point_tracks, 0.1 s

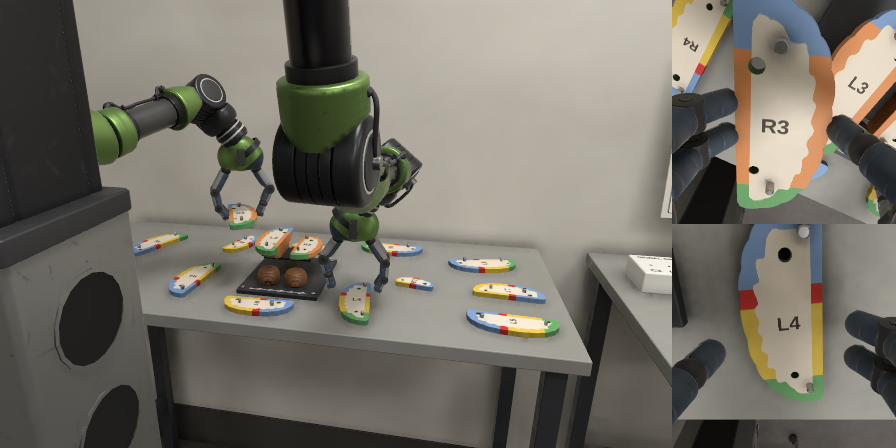R 36 109 938, 2 95 32, 100 1 -10, 72, tips 0 -45 146, 12 44 147, -12 45 147. L -194 -29 1021, -2 95 32, 97 -5 22, 53, tips 0 35 145, 12 -35 146, -12 -35 147. Base. Camera 452, 0 -95 -32
0: (353.4, 220.5, 0.900)
1: (329.8, 279.4, 0.943)
2: (377.9, 280.6, 0.934)
3: (0.000, -0.045, 0.146)
4: (0.012, 0.044, 0.147)
5: (-0.012, 0.045, 0.147)
10: (239.4, 151.7, 0.983)
11: (259.4, 208.2, 1.029)
12: (223.9, 209.8, 1.013)
13: (0.000, 0.035, 0.145)
14: (0.012, -0.035, 0.146)
15: (-0.012, -0.035, 0.147)
base: (0.000, 0.000, 0.000)

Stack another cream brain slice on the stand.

0: (353.6, 220.6, 0.900)
1: (329.7, 279.5, 0.943)
2: (378.2, 280.8, 0.934)
5: (-0.012, 0.044, 0.147)
10: (286.1, 157.2, 0.990)
11: (301.0, 214.2, 1.027)
12: (273.5, 213.4, 1.030)
13: (0.000, 0.021, 0.142)
14: (0.012, -0.024, 0.144)
15: (-0.012, -0.023, 0.145)
